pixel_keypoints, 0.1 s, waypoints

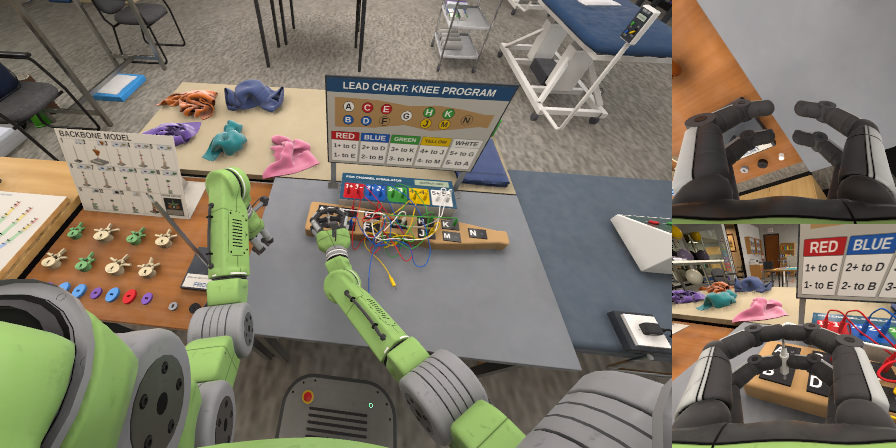R -25 -36 819, -17 -74 65, 99 -13 10, 0, tips 19 -6 130, 18 5 130, -18 10 129, -18 -10 129. L -243 59 812, 0 57 82, 82 47 -33, 19, tips 19 17 130, 18 -18 130, -18 -18 131, -18 18 130. Base. Camera 1541, 0 -58 -82

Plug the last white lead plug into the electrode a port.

R497527499488482499494480499t500516486i500474477m500474480r500526481 L408493500423531502416524499i500499501m500500500r500500500 B500500500
